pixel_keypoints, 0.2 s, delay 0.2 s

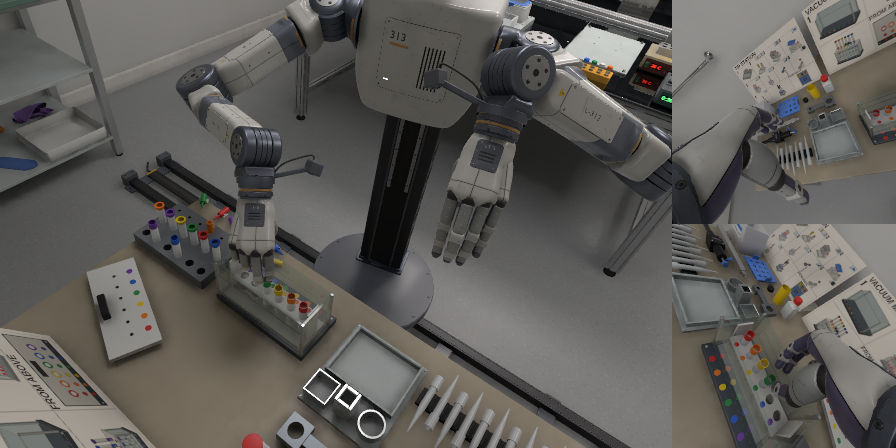R -129 83 845, -5 74 68, 3 68 -74, 18, tips 15 30 125, 24 63 125, 7 63 125, -10 40 64, -21 39 58. L 168 1 676, -9 70 71, 37 -63 68, 96, tips 15 12 123, 21 -106 124, 4 -106 125, -13 -107 122, -28 -104 102. Camera 1593, 9 -70 -71

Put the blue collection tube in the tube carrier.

R413476495420536499417565490t500495500i500506500m500505500r500500502l500500502 L637402500
